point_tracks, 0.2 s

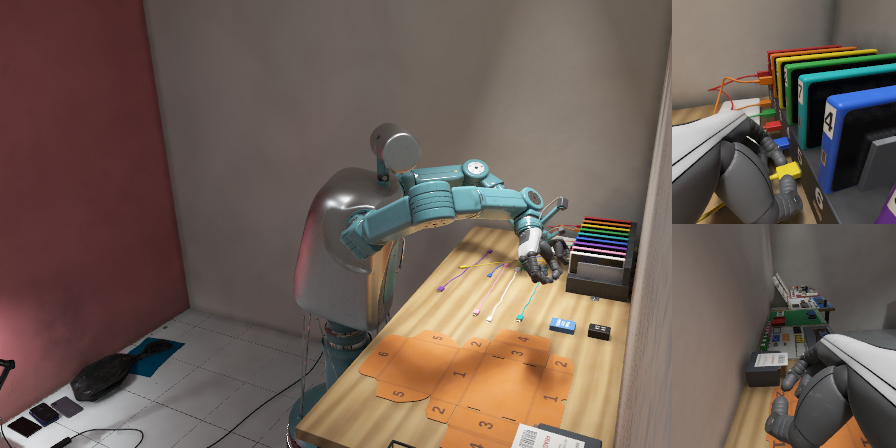R 484 131 1207, 48 83 -29, -75 22 -63, 2, tips 17 35 107, 18 60 108, 6 43 74. L 800 130 1862, 61 79 4, -42 36 -83, 4, tips 16 -33 107, 18 -59 108, 6 -45 63. Base. Camera 804, -5 -94 -34
0: (522.6, 236.7, 1.241)
1: (556.5, 280.7, 1.214)
2: (551.5, 283.6, 1.200)
3: (0.017, 0.035, 0.107)
4: (0.018, 0.060, 0.108)
5: (0.006, 0.043, 0.074)
10: (548.8, 233.2, 1.857)
11: (569.5, 262.6, 1.851)
12: (569.9, 259.6, 1.872)
13: (0.016, -0.033, 0.107)
14: (0.018, -0.059, 0.108)
15: (0.006, -0.045, 0.063)
base: (0.000, 0.000, 0.000)

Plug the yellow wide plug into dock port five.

0: (523.2, 236.8, 1.242)
1: (557.0, 280.9, 1.214)
2: (552.1, 283.7, 1.201)
3: (0.017, 0.035, 0.106)
4: (0.019, 0.060, 0.108)
5: (0.006, 0.044, 0.074)
10: (550.6, 233.5, 1.857)
11: (571.4, 262.7, 1.852)
12: (571.7, 260.3, 1.869)
13: (0.021, -0.059, 0.089)
14: (0.024, -0.034, 0.088)
